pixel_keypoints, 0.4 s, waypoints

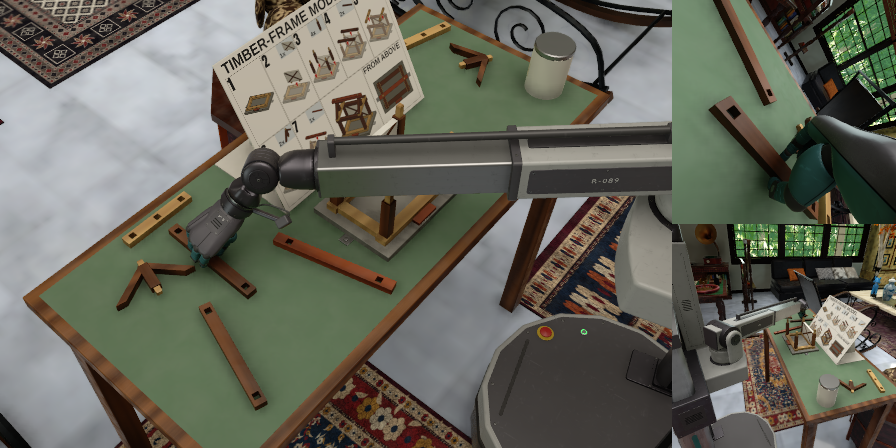R -244 65 1452, -24 43 87, -68 57 -47, 10, tips 15 26 122, 15 66 122, 6 36 86, -8 31 78, -18 32 70. Base. Camera 1188, 0 -63 -78

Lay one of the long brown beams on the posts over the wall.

R382511501380544500371555502t500505499i500500500m500500499r500500499l500500501 B500500500
